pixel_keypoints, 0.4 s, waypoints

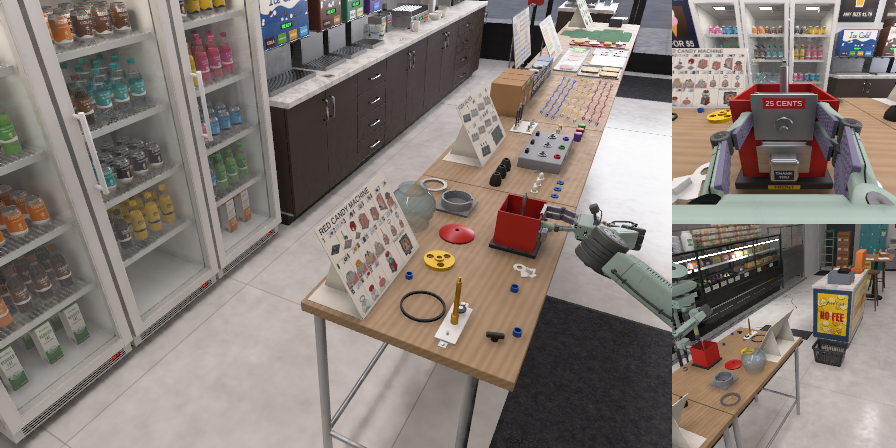R 700 -20 1640, -86 -25 44, 51 -47 72, 77. Base. Camera 998, -3 -85 -53

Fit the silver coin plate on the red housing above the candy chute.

R747506503706502506711485500 B500500500
